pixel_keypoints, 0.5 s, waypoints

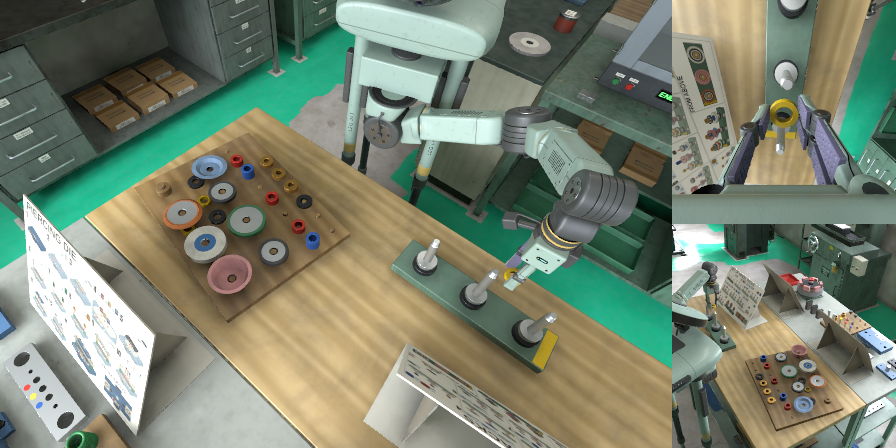R 358 99 720, -6 56 83, 57 -66 49, 34. Base. Camera 835, 5 -57 -82

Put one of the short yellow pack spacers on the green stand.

R760587482717638488724616479 B500500500
